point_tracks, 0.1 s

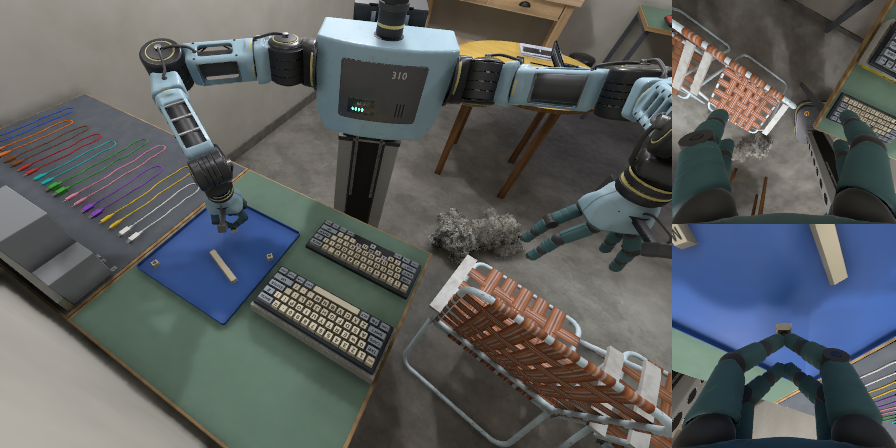R -277 -15 808, -11 42 90, -98 10 -16, 0, tips 18 -6 131, 19 7 131, -19 6 131, -19 -5 131. L 391 44 500, -6 64 77, -99 -13 4, 112, tips 19 66 131, 19 -66 131, -19 -66 131, -19 66 131. Base. Camera 688, 6 -64 -77
0: (221.0, 194.7, 0.700)
1: (235.4, 216.9, 0.810)
2: (227.7, 217.6, 0.807)
3: (0.018, -0.006, 0.131)
4: (0.019, 0.007, 0.131)
5: (-0.019, 0.006, 0.131)
6: (-0.019, -0.005, 0.131)
10: (629.1, 198.8, 0.408)
11: (530.5, 243.8, 0.503)
12: (611.5, 254.8, 0.498)
13: (0.019, 0.066, 0.131)
14: (0.019, -0.066, 0.131)
15: (-0.019, -0.066, 0.131)
16: (-0.019, 0.066, 0.131)
base: (0.000, 0.000, 0.000)

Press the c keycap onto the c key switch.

0: (255.2, 198.6, 0.689)
1: (267.2, 220.8, 0.799)
2: (259.5, 220.7, 0.797)
3: (0.018, 0.008, 0.124)
4: (0.019, -0.016, 0.118)
5: (-0.019, -0.015, 0.119)
6: (-0.019, 0.016, 0.119)
10: (629.5, 198.9, 0.408)
11: (530.7, 243.8, 0.503)
12: (611.6, 254.8, 0.498)
